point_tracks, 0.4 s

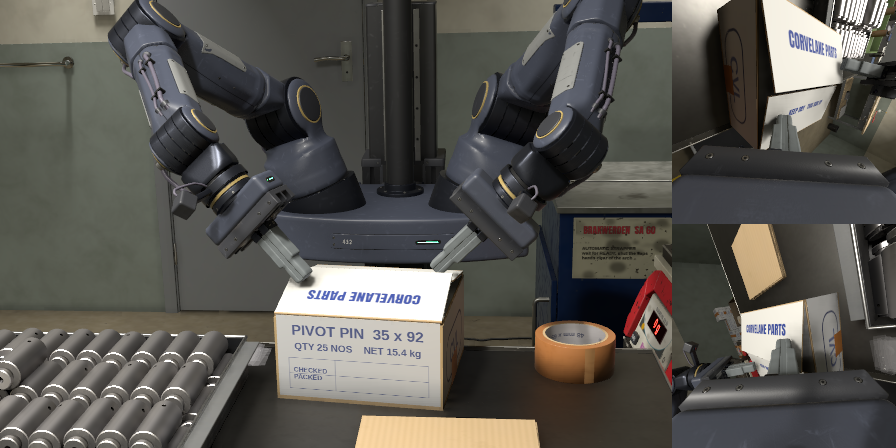R -46 59 1225, 67 74 -12, -62 63 46, 0. L 137 51 1265, -66 66 35, -71 -71 0, 0. Camera 508, -3 -97 -25
0: (236.0, 199.4, 1.239)
1: (303.3, 264.8, 1.221)
2: (293.7, 274.6, 1.230)
10: (508.1, 199.9, 1.223)
11: (435.5, 256.6, 1.265)
12: (446.4, 267.5, 1.265)

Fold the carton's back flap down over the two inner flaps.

0: (237.3, 206.1, 1.245)
1: (304.5, 271.2, 1.227)
2: (294.9, 280.9, 1.236)
10: (508.1, 200.1, 1.223)
11: (435.4, 256.8, 1.265)
12: (446.4, 267.7, 1.265)
